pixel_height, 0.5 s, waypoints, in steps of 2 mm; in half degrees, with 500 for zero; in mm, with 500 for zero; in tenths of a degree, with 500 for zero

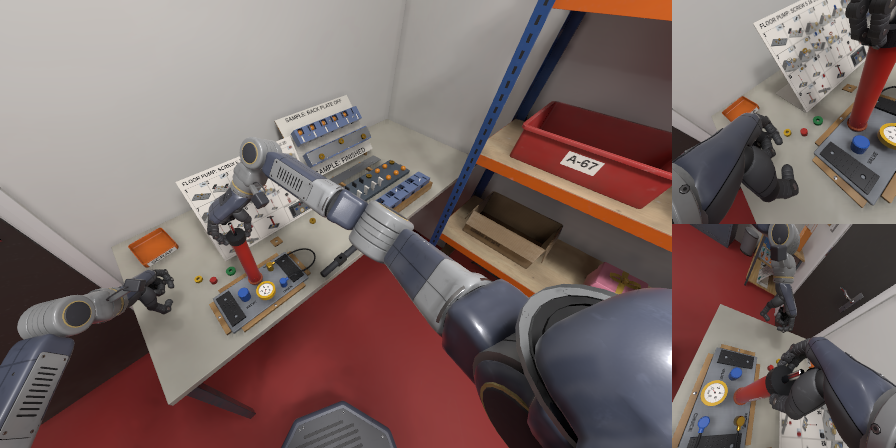R -260 500 413, 0 100 0, -93 -1 -36, 38, tips 14 20 124, 24 73 125, 6 73 125, -10 43 56, -22 42 51. L -424 606 299, 32 94 11, 34 0 -94, 19, tips 17 -23 106, 17 -71 108, 6 -43 74, -10 -40 66, -21 -39 60. Base. Camera 1499, 0 74 67, 100 0 0

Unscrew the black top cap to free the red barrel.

R235235499501527500506t500496500i500503500m500504500r500499500l500500500 L172295446501500499499t500501500i500499500m500500500r500500499l500500500 B500500500
